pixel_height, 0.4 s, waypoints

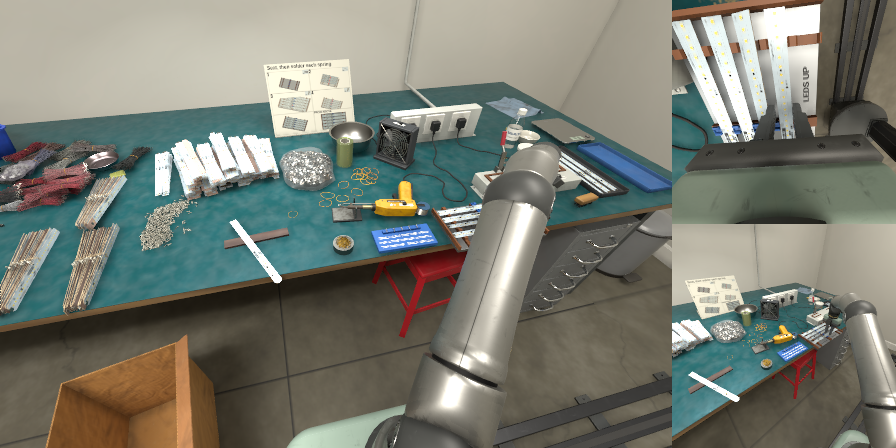R 511 605 627, 0 100 0, 21 0 -98, 24. Base. Camera 641, 0 70 72, 100 0 0

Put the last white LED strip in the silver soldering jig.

R504208094500492500501
